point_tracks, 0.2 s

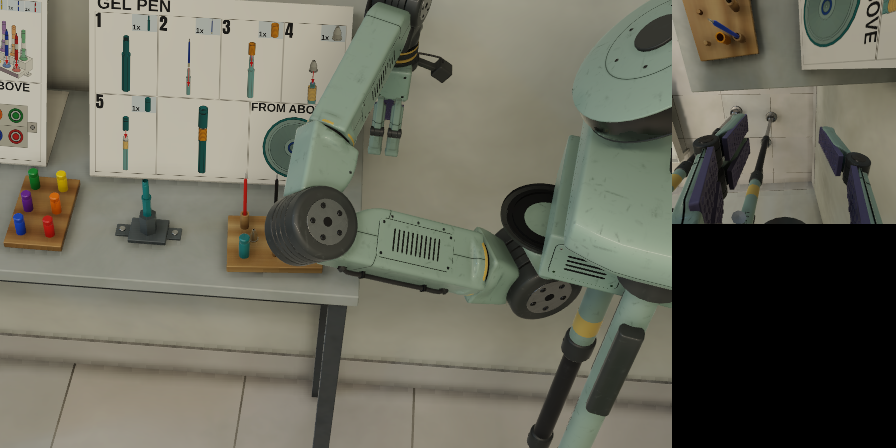R 76 -148 1732, -7 67 74, 9 -73 68, 71. Camera 1341, 7 -68 -73
0: (392.5, 66.9, 1.644)
1: (382.5, 147.3, 1.701)
2: (386.1, 107.8, 1.763)

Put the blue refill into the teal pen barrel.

0: (364.6, 66.0, 1.613)
1: (357.8, 139.2, 1.684)
2: (357.1, 116.6, 1.718)
